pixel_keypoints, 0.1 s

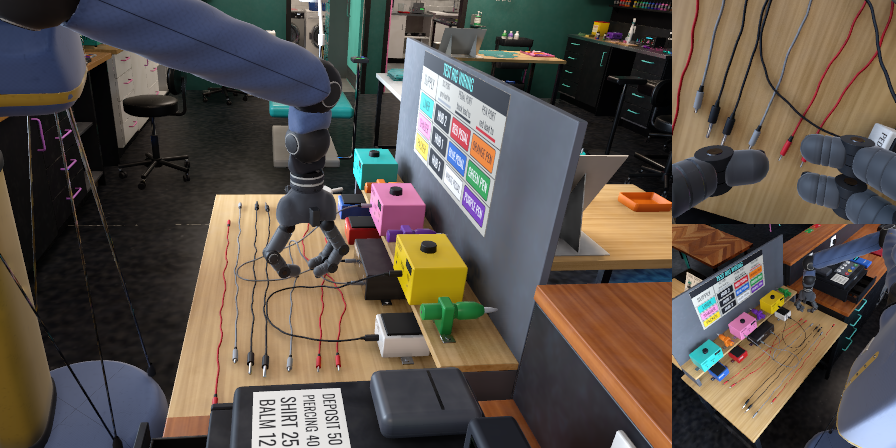R -58 94 1023, -4 90 43, 92 -14 37, 21, tips 0 -22 159, 15 21 160, -15 21 160. Base. Camera 1501, 5 -90 -43

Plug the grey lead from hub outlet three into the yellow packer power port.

R463515484450601487474597483t500500500i500500500m500500500 B500500500
